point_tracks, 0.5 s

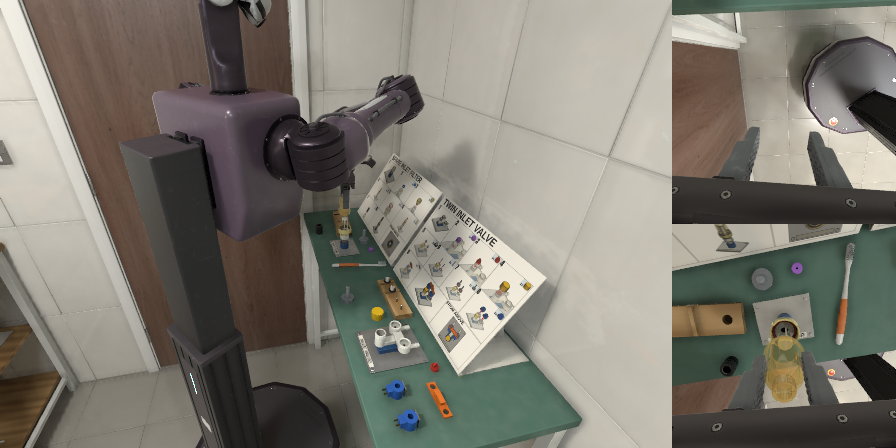R 31 -75 1183, 0 87 49, 13 48 -87, 34. L -226 -13 1211, 0 87 49, 10 49 -87, 47. Base. Camera 701, 0 -87 -49
0: (344.3, 168.8, 1.125)
1: (342.7, 198.3, 1.207)
2: (345.1, 204.9, 1.160)
10: (268.4, 188.2, 1.152)
11: (271.0, 223.9, 1.182)
12: (272.3, 214.9, 1.240)
base: (0.000, 0.000, 0.000)

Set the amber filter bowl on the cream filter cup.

0: (344.9, 180.1, 1.143)
1: (344.0, 210.5, 1.210)
2: (344.9, 213.0, 1.193)
10: (268.3, 188.3, 1.152)
11: (270.9, 223.9, 1.182)
12: (272.2, 214.9, 1.240)
